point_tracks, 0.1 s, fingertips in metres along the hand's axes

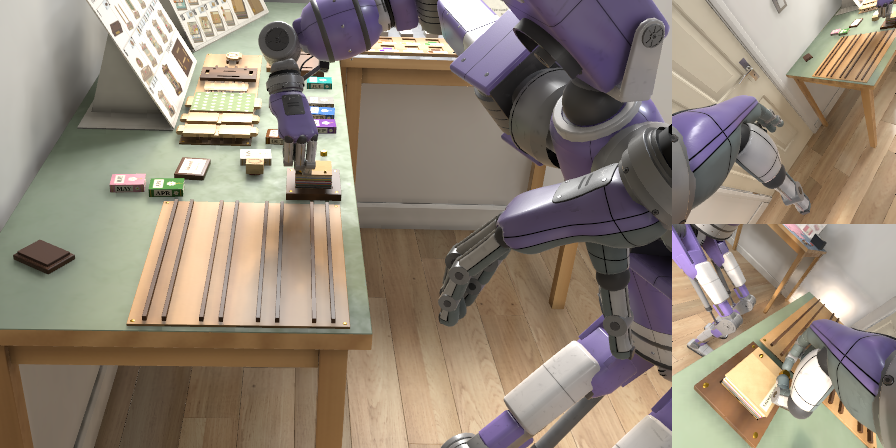R -61 -90 1454, -4 87 49, 29 48 -83, 1, tips 19 35 106, 19 58 109, 7 44 70, -10 42 62. L 149 69 609, -4 86 50, 90 25 -36, 96, tips 15 12 123, 21 -106 124, 4 -106 125, -13 -107 122. Base. Camera 676, 4 -87 -49
0: (301.9, 106.5, 1.396)
1: (298.7, 168.6, 1.463)
2: (301.9, 173.9, 1.445)
3 thumb: (0.019, 0.035, 0.106)
4 index: (0.019, 0.058, 0.109)
5 middle: (0.007, 0.044, 0.070)
6 ring: (-0.010, 0.042, 0.062)
10: (569.1, 170.3, 0.549)
11: (620.1, 342.0, 0.588)
12: (463.2, 295.1, 0.630)
13 thumb: (0.015, 0.012, 0.123)
14 index: (0.021, -0.106, 0.124)
15 middle: (0.004, -0.106, 0.125)
16 ring: (-0.013, -0.107, 0.122)
base: (0.000, 0.000, 0.000)

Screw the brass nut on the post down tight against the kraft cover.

0: (301.8, 106.6, 1.396)
1: (298.3, 168.1, 1.466)
2: (302.1, 174.5, 1.444)
3 thumb: (0.019, 0.032, 0.106)
4 index: (0.018, 0.062, 0.108)
5 middle: (0.007, 0.044, 0.069)
6 ring: (-0.010, 0.042, 0.061)
10: (568.7, 170.1, 0.549)
11: (619.8, 341.7, 0.588)
12: (463.0, 294.8, 0.630)
